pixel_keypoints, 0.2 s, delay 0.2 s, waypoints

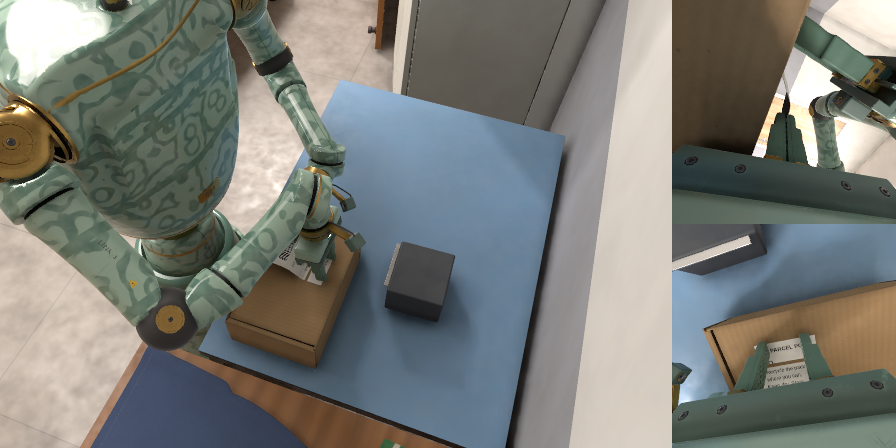R -20 78 1116, 12 60 79, -34 77 -53, 40. L -94 21 1140, -36 77 -53, 14 -52 -84, 0. Base. Camera 1063, 0 -56 -83

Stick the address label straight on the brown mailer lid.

R479504502495540503483581500 L475446499451507496450519502 B500500500
